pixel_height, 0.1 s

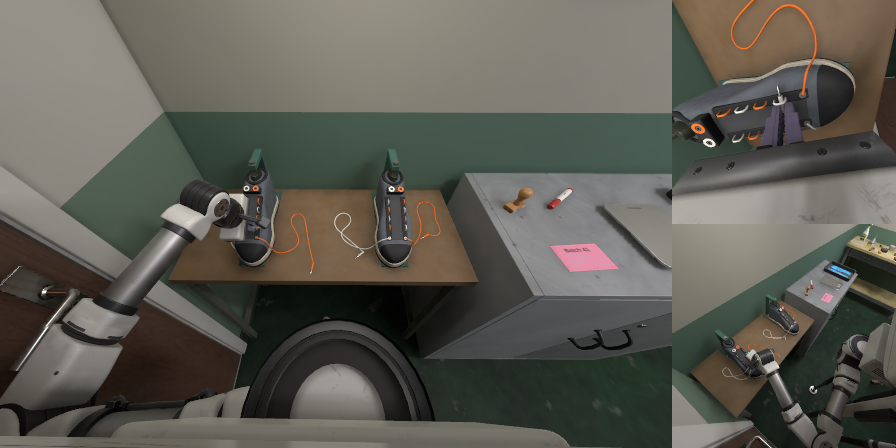R -244 500 399, 0 90 44, 0 44 -90, 5. Base. Camera 603, 0 77 63, 100 0 0

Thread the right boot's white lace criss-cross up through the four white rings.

R249226103500500500512
